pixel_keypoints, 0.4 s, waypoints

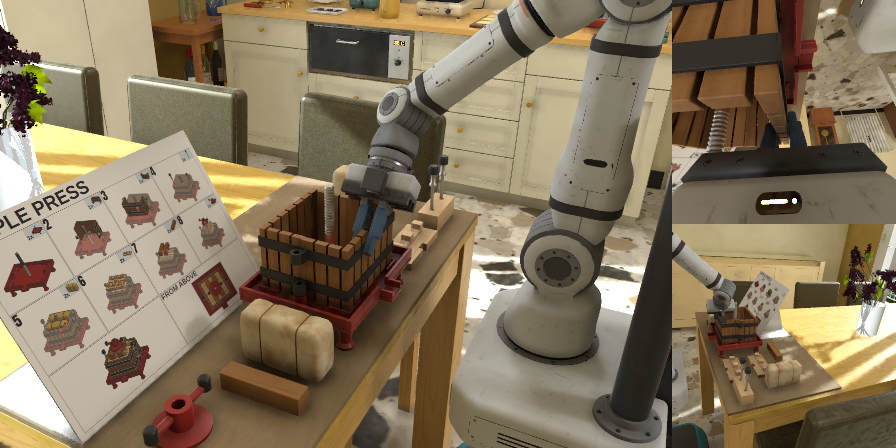R 41 34 958, -31 94 -16, 89 22 -41, 12. Camera 625, 0 -89 -46

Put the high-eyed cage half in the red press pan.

R550425503521529500533534505
